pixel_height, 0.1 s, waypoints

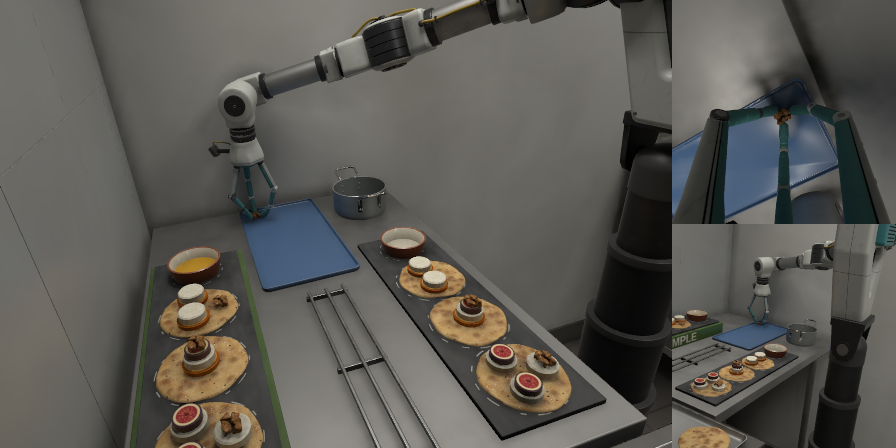R -243 478 1036, -2 100 8, 65 -4 76, 22, tips 0 -18 199, 14 8 199, -16 9 199. Base. Camera 499, -3 45 89, 100 7 0

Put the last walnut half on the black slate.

R261203052500500500485t500502500i496498499m503498499 B500500500
